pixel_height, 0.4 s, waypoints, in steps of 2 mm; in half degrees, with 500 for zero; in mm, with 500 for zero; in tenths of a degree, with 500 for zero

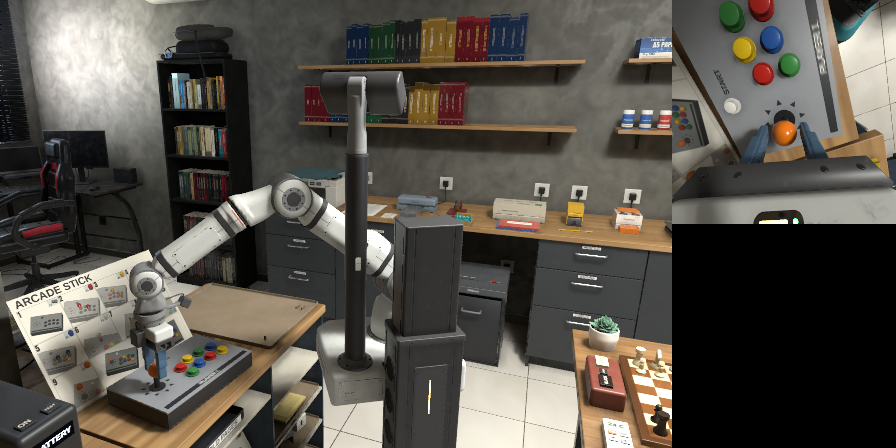R -426 634 1020, -1 100 0, 76 1 -65, 44. Base. Camera 1533, 0 27 96, 100 0 0

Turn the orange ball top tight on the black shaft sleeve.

R155367450501392500500 B500500500
